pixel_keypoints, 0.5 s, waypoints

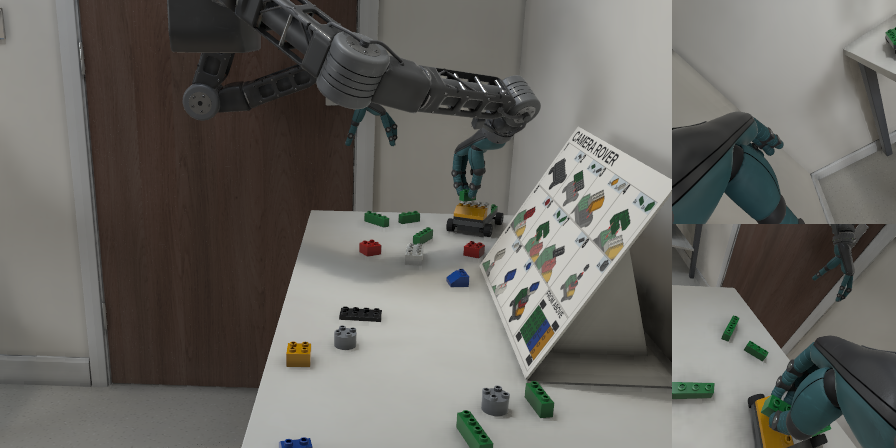R 274 -70 1468, -3 96 28, -43 -26 87, 12, tips 15 32 125, 24 59 126, 6 60 125, -10 41 61. L 91 -219 1873, -1 96 29, -100 1 -6, 96, tips 15 12 123, 21 -106 124, 4 -106 125, -13 -107 122. Base. Camera 449, 1 -96 -29

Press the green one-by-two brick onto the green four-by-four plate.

R646355544641439546641436539t500506498i499497499m500497499r500500500 L534308500 B500500500
